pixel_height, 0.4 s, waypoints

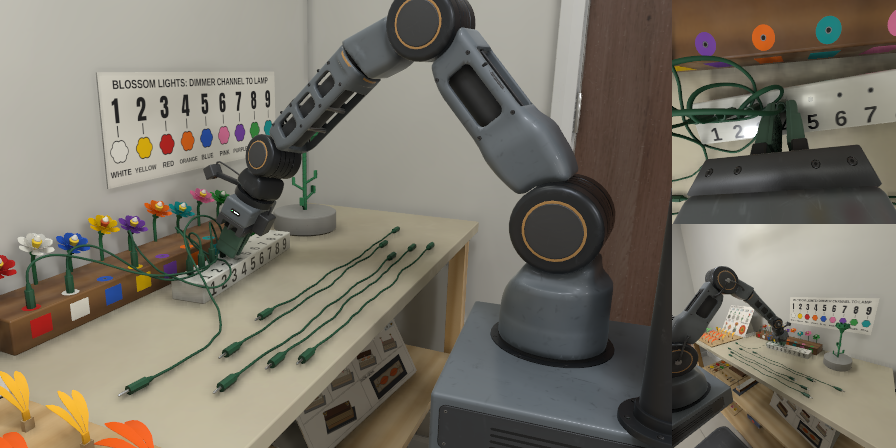R -189 307 1010, -45 88 17, 35 0 94, 10. Base. Camera 366, 0 25 97, 100 0 0

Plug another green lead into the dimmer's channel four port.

R229245058499500499515 B500500500
